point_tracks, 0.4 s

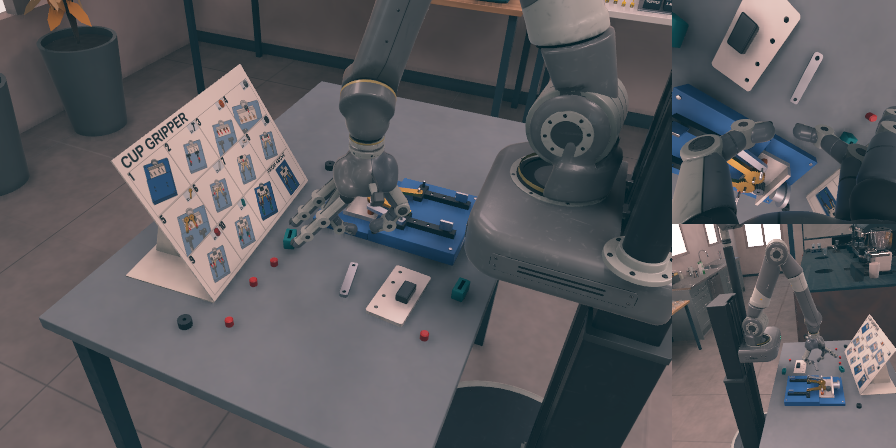R 51 13 1080, 0 79 62, -99 8 -10, 22, tips 0 -23 158, 30 125 157, 0 21 160, -30 124 157. Base. Camera 750, 0 -79 -61
0: (364.5, 176.3, 1.005)
1: (373.4, 229.0, 1.082)
2: (351.4, 230.8, 1.077)
3: (0.000, -0.023, 0.158)
4: (0.030, 0.125, 0.157)
5: (0.000, 0.021, 0.160)
6: (-0.030, 0.124, 0.157)
base: (0.000, 0.000, 0.000)

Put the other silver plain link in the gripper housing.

0: (350.8, 199.2, 0.977)
1: (360.5, 254.7, 1.047)
2: (338.3, 250.9, 1.055)
3: (0.000, -0.024, 0.158)
4: (0.030, 0.125, 0.156)
5: (0.000, 0.022, 0.160)
6: (-0.030, 0.125, 0.157)
